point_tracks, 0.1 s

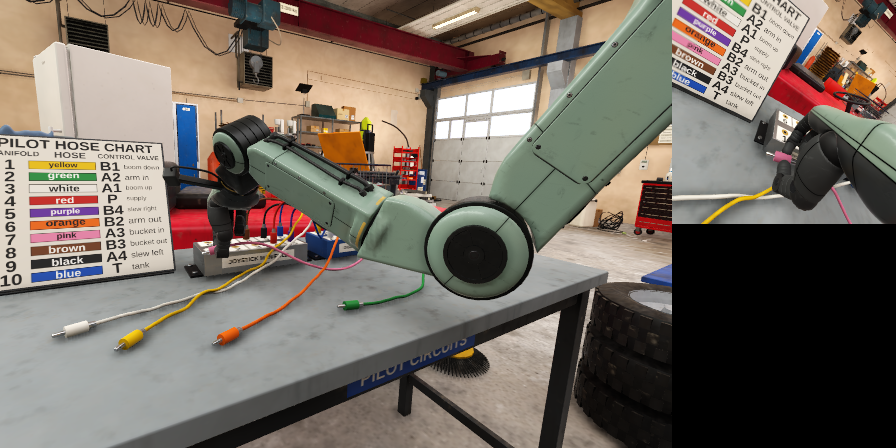R -228 58 661, -15 94 31, -34 -34 87, 0, tips 22 41 128, 24 69 130, 8 53 77, -13 51 68. Camera 1100, 4 -98 -18
0: (221.9, 193.5, 0.624)
1: (219.3, 254.6, 0.652)
2: (218.9, 250.2, 0.670)
3: (0.022, 0.041, 0.128)
4: (0.024, 0.069, 0.130)
5: (0.008, 0.053, 0.077)
6: (-0.013, 0.051, 0.068)

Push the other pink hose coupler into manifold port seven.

0: (208.2, 183.1, 0.633)
1: (220.8, 240.0, 0.682)
2: (218.6, 235.8, 0.697)
3: (0.025, 0.062, 0.117)
4: (0.029, 0.049, 0.118)
